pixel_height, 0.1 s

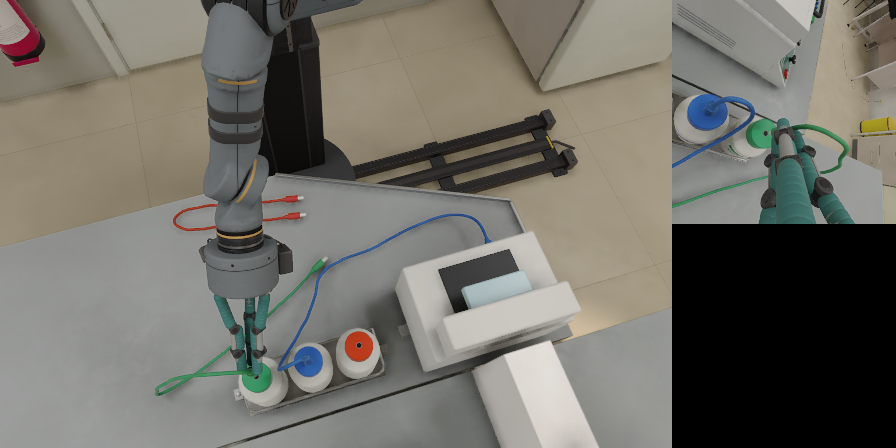R -136 801 103, 0 69 -72, -3 -72 -69, 11. Base. Camera 1023, -1 92 38, 100 1 0

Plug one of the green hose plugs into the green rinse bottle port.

R250364216500500501489 B500500500
